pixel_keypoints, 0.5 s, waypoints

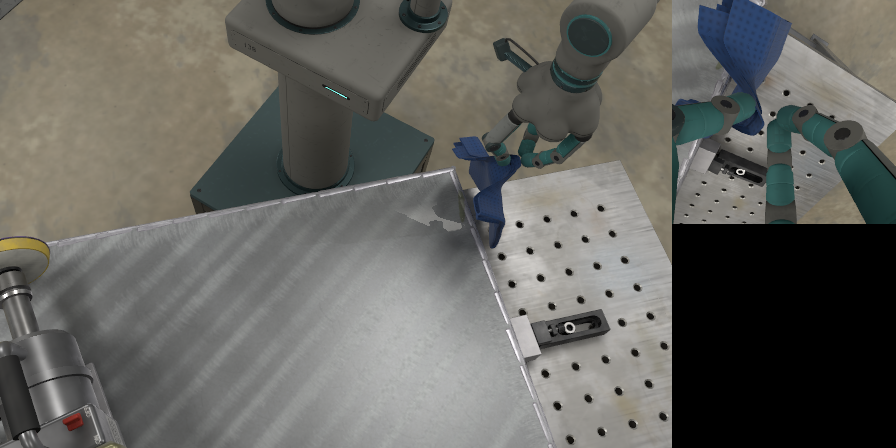R 290 -108 1009, -5 45 89, 97 -19 15, 14, tips 0 -38 178, 6 0 180, -7 -1 180. Camera 1819, 4 -45 -89

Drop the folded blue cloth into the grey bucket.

R669371559628439548658432554t500521491i467485474m533486474
